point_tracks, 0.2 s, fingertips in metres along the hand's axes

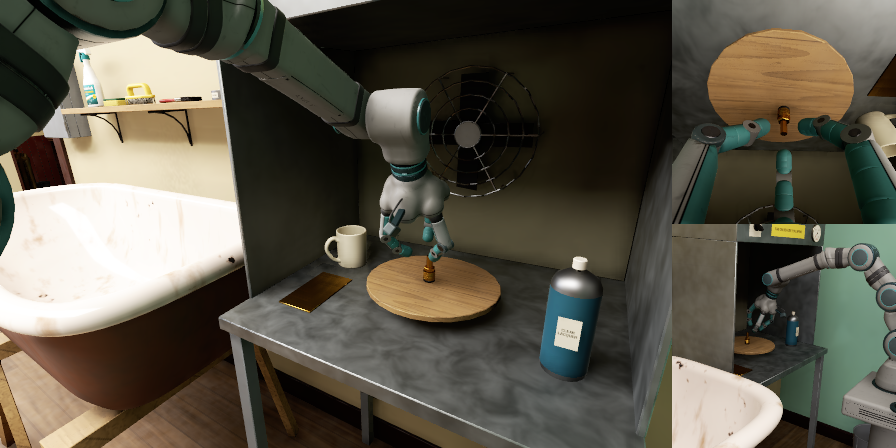R 173 43 751, 26 73 63, -51 -45 73, 42, tips 0 -31 179, 27 15 179, -27 15 179. Camera 431, -5 -95 -32
0: (413.6, 198.2, 0.676)
1: (432.6, 252.6, 0.728)
2: (411.4, 237.3, 0.774)
3 thumb: (0.000, -0.031, 0.179)
4 index: (0.027, 0.015, 0.179)
5 middle: (-0.027, 0.015, 0.179)

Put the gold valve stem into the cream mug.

0: (417.3, 200.2, 0.696)
1: (435.5, 252.9, 0.749)
2: (414.7, 238.0, 0.795)
4 index: (0.027, 0.016, 0.179)
5 middle: (-0.026, 0.015, 0.178)
